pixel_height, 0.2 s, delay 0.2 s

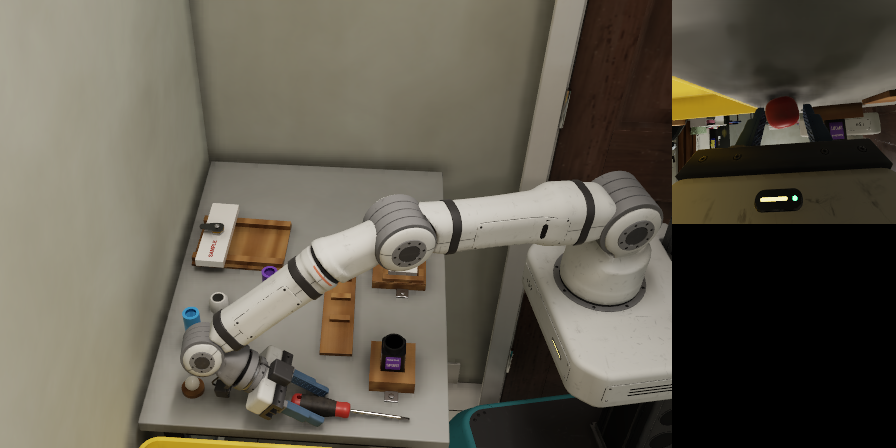R -30 1243 876, 83 55 -10, 12 -1 99, 50. Camera 1262, 0 68 73, 100 0 0

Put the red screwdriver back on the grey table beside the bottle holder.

R318393047500500506500
